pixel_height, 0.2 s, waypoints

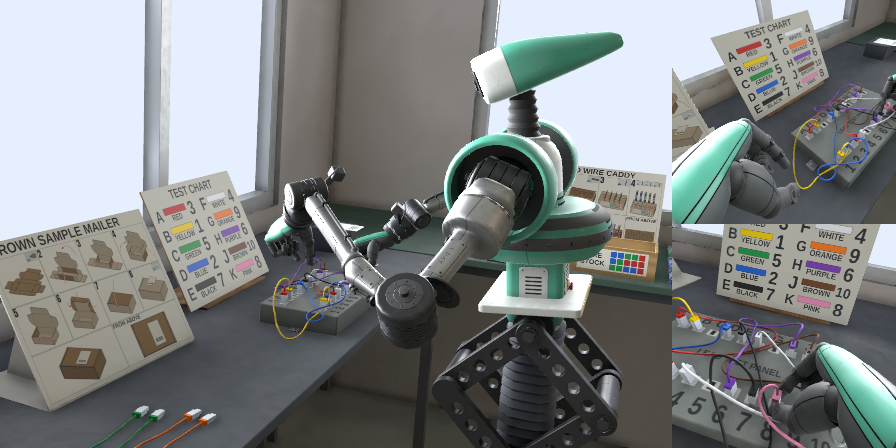R 84 569 2028, -22 87 -43, -92 -3 40, 1, tips 16 35 125, 16 56 126, 7 45 63, -10 43 56, -22 41 51. L -43 434 1676, 32 87 36, 73 1 -68, 9, tips 15 -30 124, 15 -64 125, 6 -44 74, -10 -40 66, -21 -39 59. Base. Camera 635, 1 21 98, 100 -6 0

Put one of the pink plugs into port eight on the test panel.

R355283048500499500499t504534485i507467483m500500500r500500500l500500501 L301257199500500500499t500500500i500500500m500500500r499500500l500500500 B500501500
